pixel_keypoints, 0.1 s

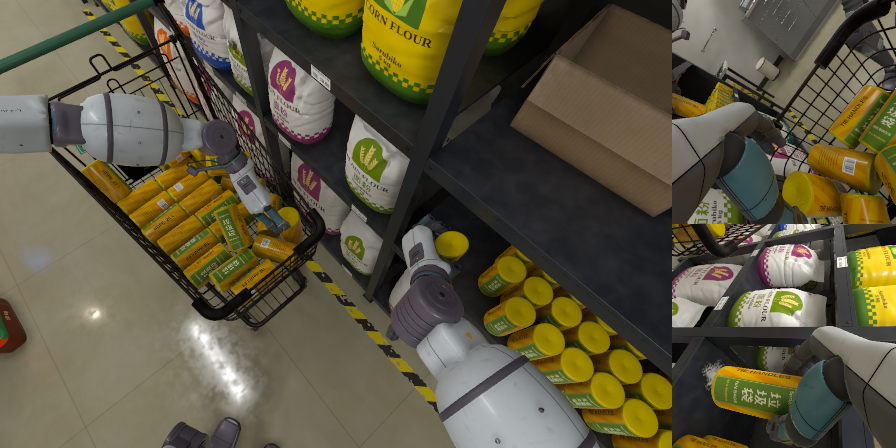R 231 56 735, 70 4 72, -38 -83 41, 50, tips 21 22 153, 30 93 155, 6 91 154. L -184 -36 978, 25 30 92, -54 -75 39, 96, tips 21 0 153, 30 -117 155, 6 -116 155. Base. Camera 1675, 2 -46 -89

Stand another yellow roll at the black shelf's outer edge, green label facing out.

R586565559623586544614551536t502524495i500485497m500492498 L415458512427462509444504513t500500500i500500500m500500500
